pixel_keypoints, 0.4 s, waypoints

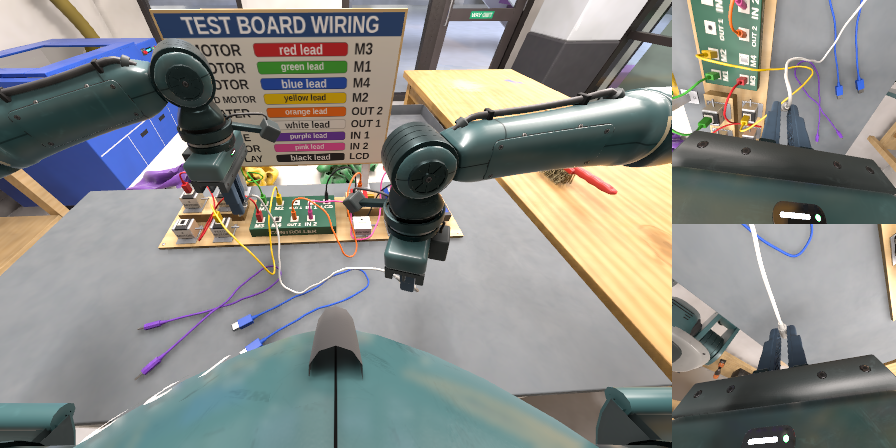R 116 88 371, 17 73 66, 37 -67 64, 11. L -179 -36 427, 0 67 74, -1 74 -67, 11. Base. Head 0 47. Camera 465, 0 -68 -73

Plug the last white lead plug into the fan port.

R624405602579490622581480600 L402367614432454597434444578 B500500500 E501500
